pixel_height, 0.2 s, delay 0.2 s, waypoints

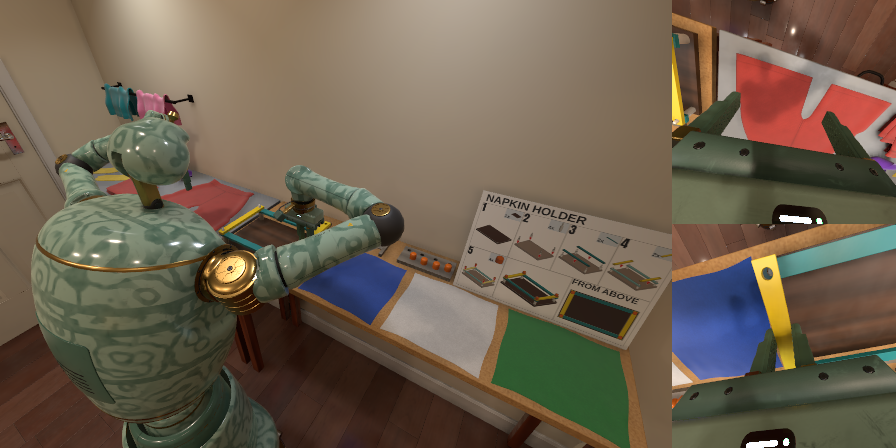R -95 580 749, 0 100 1, -85 0 53, 21. L -574 497 980, 0 100 0, -88 0 47, 110. Base. Camera 687, 0 57 82, 100 0 0

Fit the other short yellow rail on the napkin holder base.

R305242099500500500479 L176182190 B500500500
